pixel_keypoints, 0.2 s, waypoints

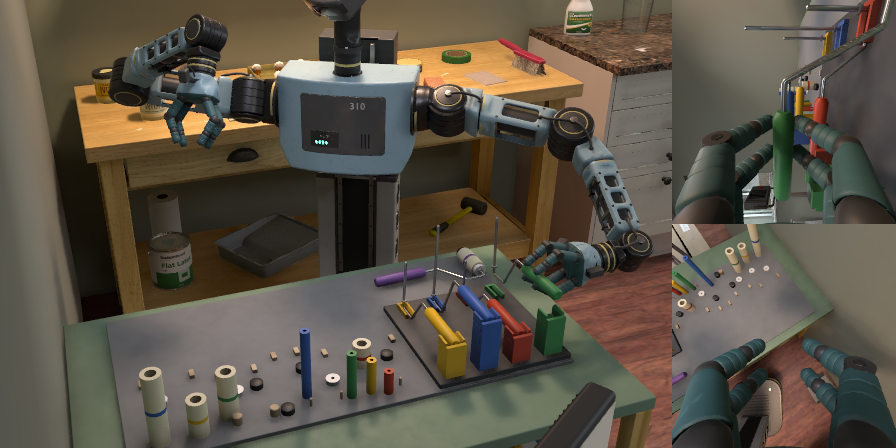R -293 -173 1655, -11 99 -6, -97 -10 22, 37, tips 19 -27 131, 19 27 131, -19 27 131, -19 -27 131. L 381 96 1558, -94 19 -27, 5 89 46, 17, tips 18 16 130, 19 -17 130, -19 -17 130, -19 15 130. Base. Camera 950, -1 -89 -46

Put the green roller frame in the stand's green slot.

R364287500t500501500i500500500m500500500r500500500 L749564505695589502696575507t500491497i500518492m500519492r500483493 B500500500
